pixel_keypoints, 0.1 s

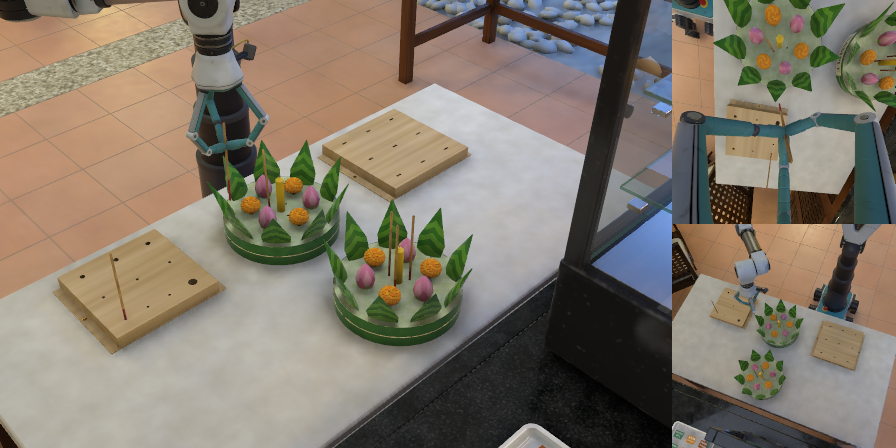R -190 -112 1456, 2 82 57, 40 51 -76, 0, tips 0 -5 166, 7 3 167, -6 3 167. Base. Camera 1056, -1 -78 -62

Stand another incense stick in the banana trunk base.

R414303535419391533421399533t500504498i492497496m507496496 B500500500
